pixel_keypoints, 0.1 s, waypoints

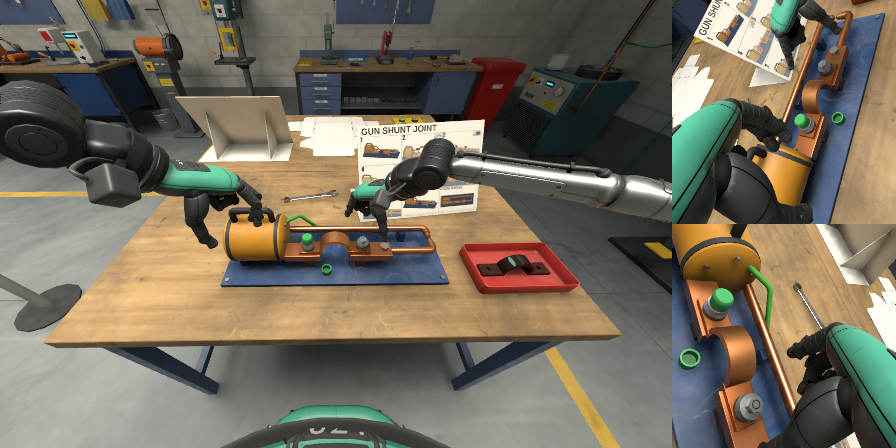R 67 0 530, 0 71 70, -70 -51 51, 70, tips 15 -12 123, 15 102 125, 6 43 75, -10 41 65, -21 39 59. L -171 8 376, 0 72 70, -70 50 -51, 60, tips 15 -9 124, 24 -84 126, 6 -84 125, -10 -40 66, -21 -39 60. Base. Head 0 42. Camera 521, 0 -71 -70

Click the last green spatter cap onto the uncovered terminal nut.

R528436486536513494512489482t500512501i500491500m500500500r500499501l500500500 L370410501376523505418489498t500500500i500500500m500500500r500500500l500500500 B500499500 E500499
